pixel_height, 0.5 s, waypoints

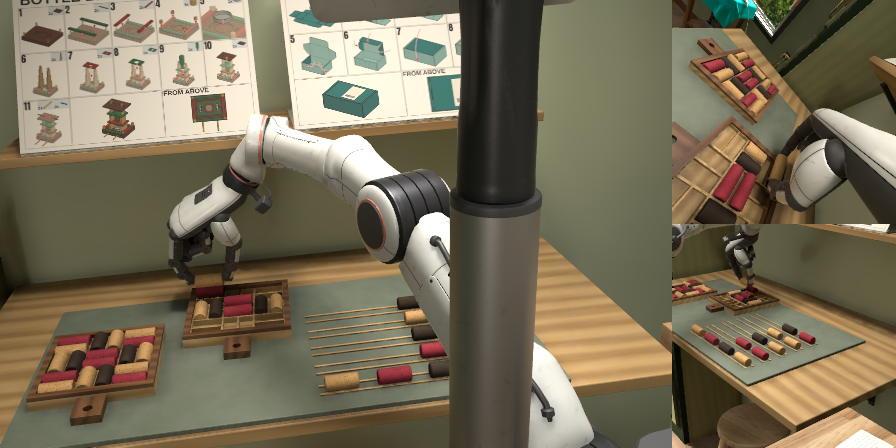R -270 543 1169, -3 97 24, -99 0 -11, 29, tips 21 32 176, 21 100 178, 9 64 89, -14 61 80, -31 60 72. Base. Camera 629, -2 36 93, 100 6 0

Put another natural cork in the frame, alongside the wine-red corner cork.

R206288055500501500485t501512498i502488498m500500500r500500500l501500500 B500500500
